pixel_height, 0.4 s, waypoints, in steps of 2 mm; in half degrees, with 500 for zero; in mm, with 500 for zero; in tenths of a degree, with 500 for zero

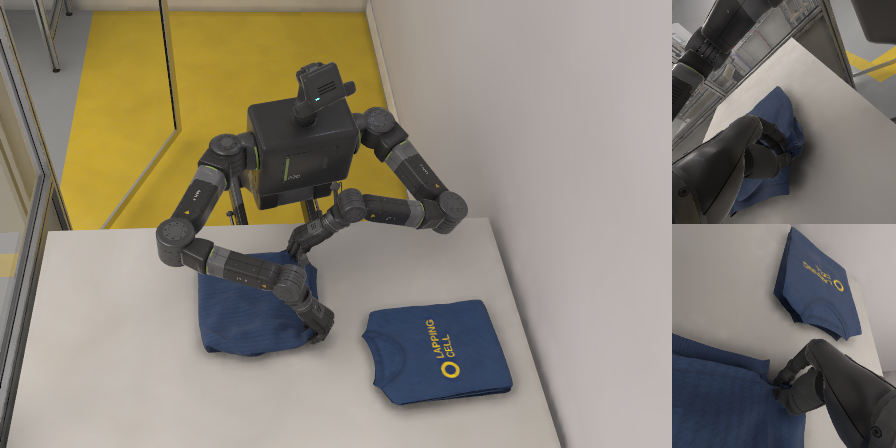R 65 1649 1035, -18 98 3, 96 19 -19, 0, tips 15 32 124, 21 46 124, 7 48 125, -13 47 122, -27 49 110. L 31 1598 1256, -7 100 -5, 97 8 21, 3, tips 15 -49 122, 21 -69 125, 4 -65 126, -13 -62 121, -28 -64 109. Base. Camera 2465, 6 76 65, 100 -8 0

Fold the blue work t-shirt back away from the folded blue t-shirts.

R312328410499498499499t505534485i498483491m498491495r500500500l500500500 L303251434500500500498t505473484i500515495m500511496r500500500l500500500 B500500500
